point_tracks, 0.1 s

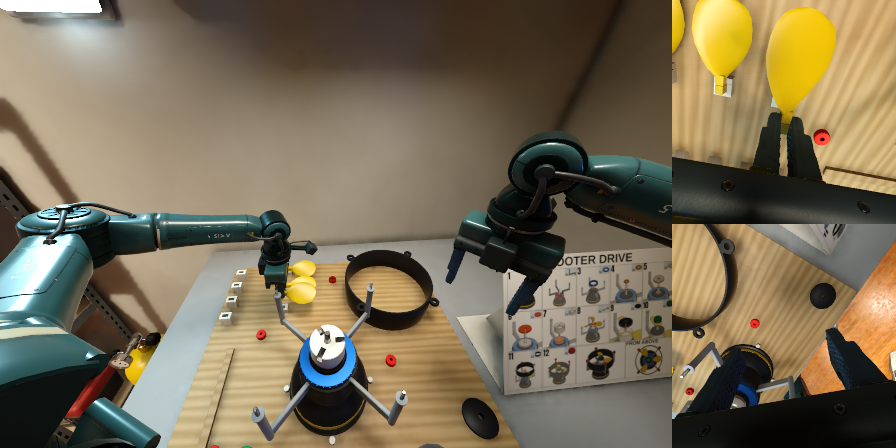R 235 107 365, 0 84 54, 72 37 -58, 80. L -149 182 609, -6 84 54, 9 54 -84, 8. Base. Camera 580, 0 -84 -54
0: (510.6, 227.3, 0.300)
1: (448.1, 273.0, 0.394)
2: (516.2, 306.7, 0.336)
10: (276.4, 256.6, 0.544)
11: (279.5, 294.4, 0.597)
12: (280.7, 286.1, 0.620)
base: (0.000, 0.000, 0.000)

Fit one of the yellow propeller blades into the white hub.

0: (510.5, 227.3, 0.300)
1: (448.0, 273.0, 0.394)
2: (516.1, 306.6, 0.335)
10: (276.8, 246.2, 0.509)
11: (280.2, 286.1, 0.565)
12: (281.1, 280.1, 0.582)
